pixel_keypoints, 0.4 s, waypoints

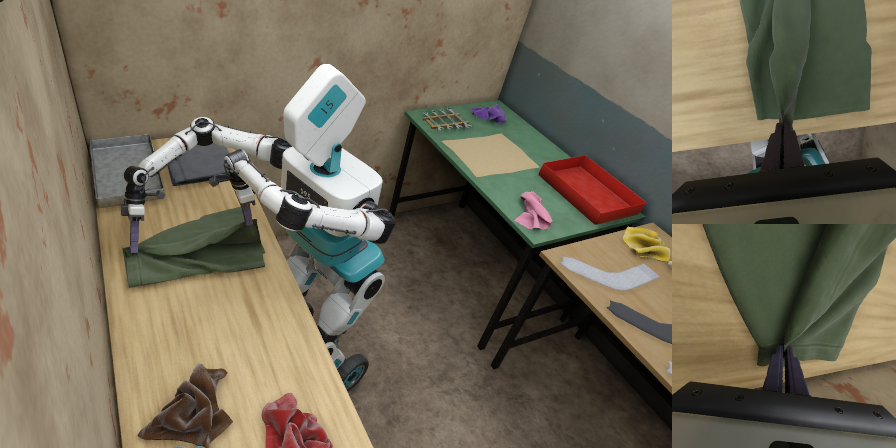R -710 87 1774, -12 96 23, 44 26 -86, 5. L -304 -11 1754, 2 72 70, -39 -64 67, 2. Base. Camera 2134, 11 -75 -66

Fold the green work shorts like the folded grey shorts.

R300485504297533506299537501 L407459508412496506413500510 B500500500
